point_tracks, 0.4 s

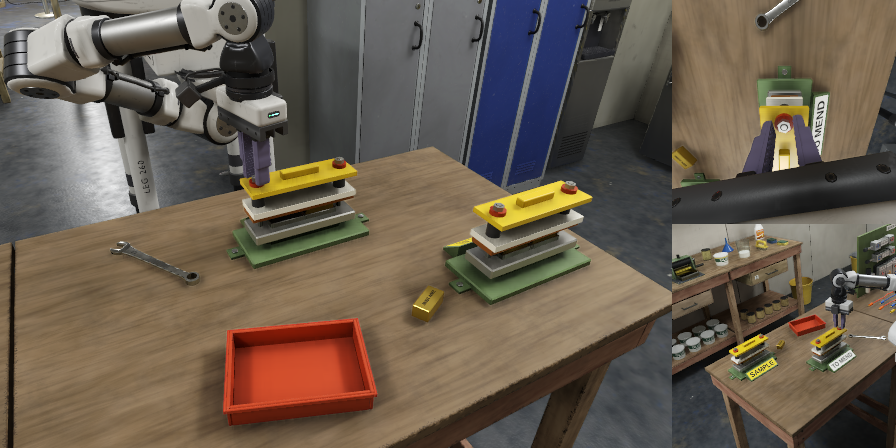R -120 -77 750, -1 84 54, -65 -41 64, 22. Base. Camera 1343, 1 -84 -55
0: (248.8, 92.9, 0.686)
1: (263.1, 176.5, 0.737)
2: (247.6, 166.7, 0.764)
base: (0.000, 0.000, 0.000)

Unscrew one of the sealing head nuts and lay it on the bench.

0: (248.7, 93.1, 0.686)
1: (260.4, 175.0, 0.741)
2: (250.0, 168.4, 0.759)
